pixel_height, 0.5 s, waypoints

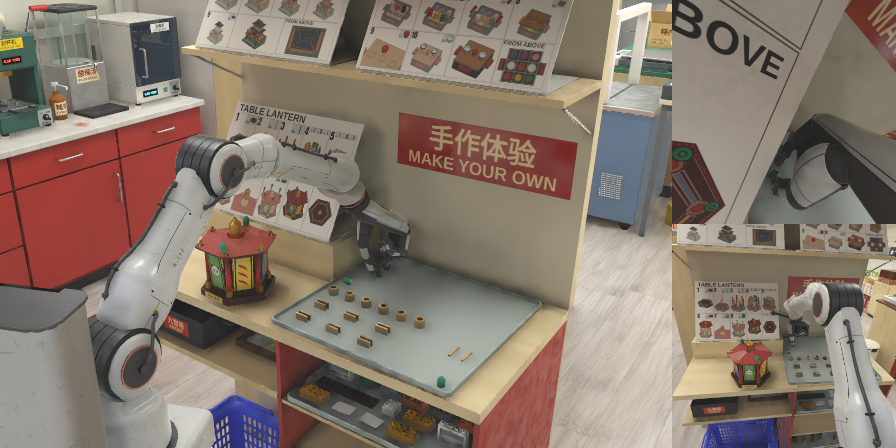R 108 790 1589, -1 100 -1, 90 1 44, 6, tips 21 46 176, 32 86 178, 1 61 105, -16 57 94, -31 56 85. Base. Camera 831, 0 39 92, 100 0 0

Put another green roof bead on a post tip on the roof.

R379269025500500500498t500503499i496500499m502500500r501500500l500499500 B500500500
